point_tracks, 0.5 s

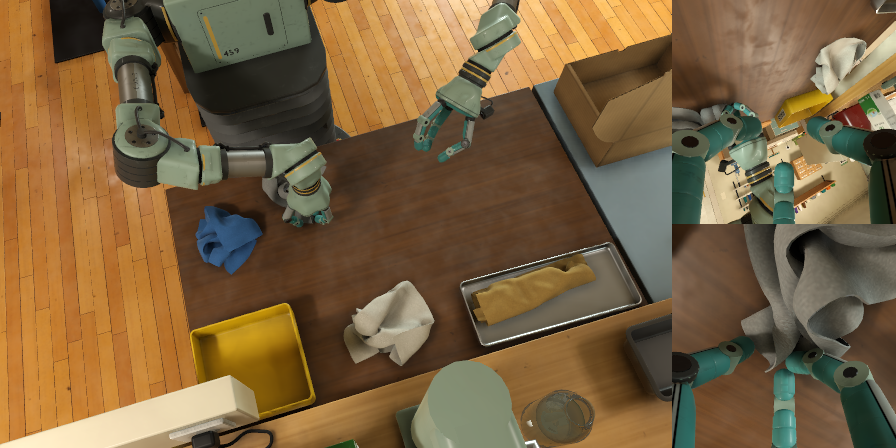R -49 -19 1257, 7 41 91, 91 -40 11, 22, tips 0 -36 147, 9 5 146, -9 5 146. L 193 -155 1140, -47 83 29, 77 55 -31, 44, tips 0 30 146, 26 -15 147, -26 -15 146. Base. Camera 1953, -7 -41 -91
0: (307.1, 189.7, 1.148)
1: (304.8, 218.2, 1.255)
2: (321.9, 210.9, 1.260)
3: (0.000, -0.036, 0.147)
4: (0.009, 0.005, 0.146)
5: (-0.009, 0.005, 0.146)
10: (461.4, 94.1, 1.105)
11: (442.7, 155.0, 1.130)
12: (416.9, 139.1, 1.150)
13: (0.000, 0.030, 0.146)
14: (0.026, -0.015, 0.147)
15: (-0.026, -0.015, 0.146)
base: (0.000, 0.000, 0.000)

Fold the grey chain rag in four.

0: (307.1, 189.8, 1.148)
1: (309.3, 216.4, 1.256)
2: (317.4, 212.8, 1.258)
3: (0.000, -0.008, 0.143)
4: (0.003, 0.001, 0.142)
5: (-0.002, 0.001, 0.143)
